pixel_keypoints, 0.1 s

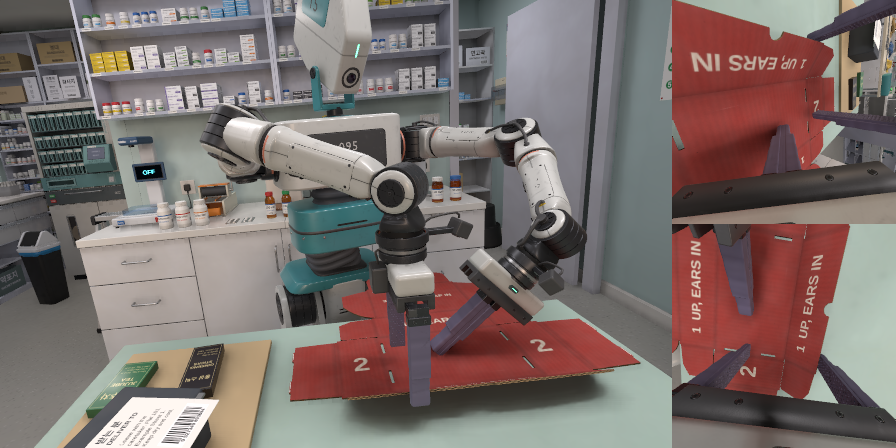R 104 203 537, 9 96 25, 6 25 -97, 122. L 176 205 626, -64 73 21, -76 -61 -21, 0. Base. Camera 1242, -9 -97 -24

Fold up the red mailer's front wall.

R563568530556643525578723542 L653614505598683506606692506 B500500500
